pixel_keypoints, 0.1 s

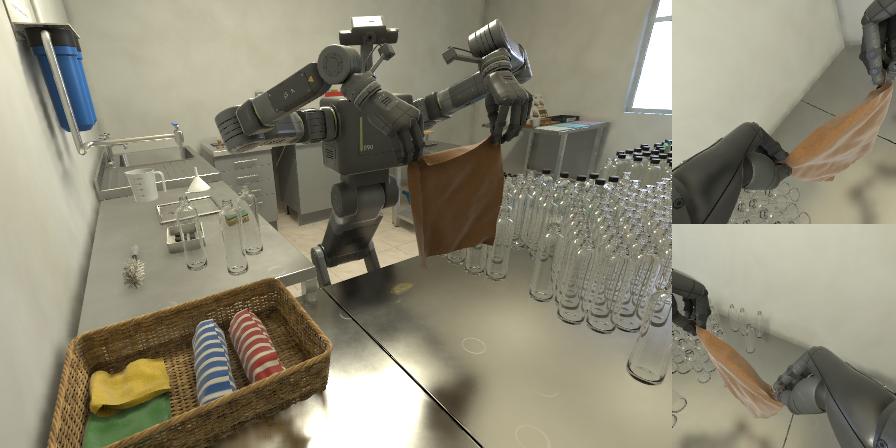R 158 -144 717, 41 71 57, 57 29 -77, 0, tips 15 43 124, 22 53 126, 5 51 126, -13 47 121, -27 49 110. L 353 -189 783, 3 92 39, -18 -38 91, 0, tips 13 -45 124, 21 -52 126, 3 -47 125, -13 -47 121, -28 -49 110. Base. Camera 604, -4 -92 -38

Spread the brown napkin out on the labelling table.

R555319501573395503581398502t504530485i496479491m500490495r500500500l500501500 L668277494655364497662366498t505472485i498521491m502508496r500500500l500500500 B500500500
